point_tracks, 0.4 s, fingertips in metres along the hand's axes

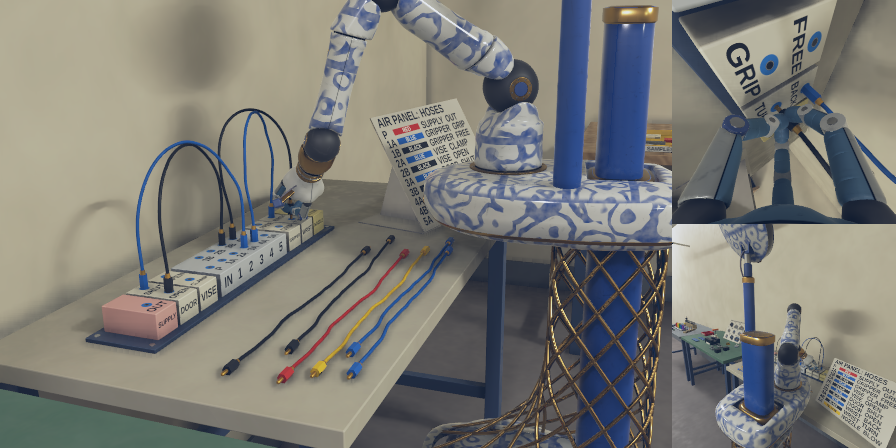R -100 -35 1761, -28 50 82, -33 -85 41, 1, tips 0 -2 140, 11 3 145, -11 3 145. Base. Camera 530, -3 -96 -27
0: (304.6, 178.8, 1.664)
1: (292.8, 211.6, 1.757)
2: (290.0, 203.9, 1.766)
3 thumb: (0.000, -0.002, 0.140)
4 index: (0.011, 0.003, 0.145)
5 middle: (-0.011, 0.003, 0.145)
base: (0.000, 0.000, 0.000)

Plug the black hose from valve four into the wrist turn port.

0: (304.8, 180.1, 1.665)
1: (293.4, 214.2, 1.757)
2: (289.6, 203.9, 1.768)
3 thumb: (0.000, 0.006, 0.135)
4 index: (-0.013, -0.007, 0.127)
5 middle: (0.013, -0.008, 0.127)
